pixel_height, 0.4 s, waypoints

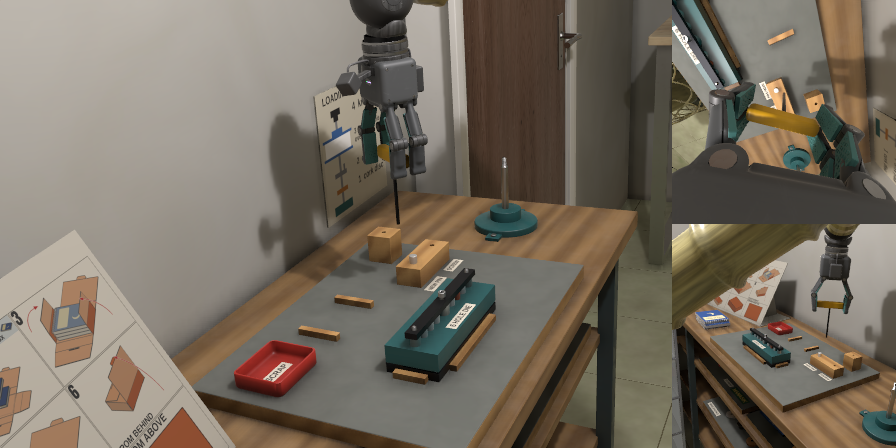R 48 357 1172, 0 100 0, -39 0 92, 79. Base. Camera 568, -3 36 93, 100 10 0

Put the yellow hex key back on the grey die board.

R378150205500588500491 B500500500
